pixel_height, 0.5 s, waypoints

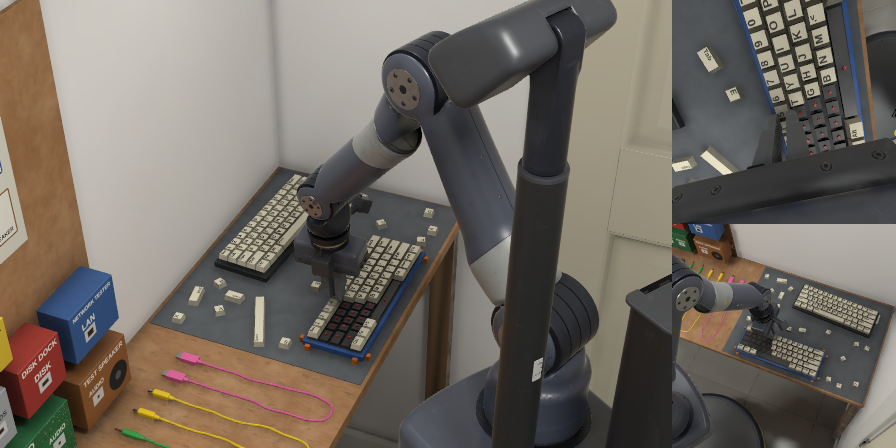R -20 1207 1444, 5 99 13, 92 0 -40, 8. Base. Camera 1252, -1 59 80, 100 2 0

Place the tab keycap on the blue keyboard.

R324255056501487500520 B500500500
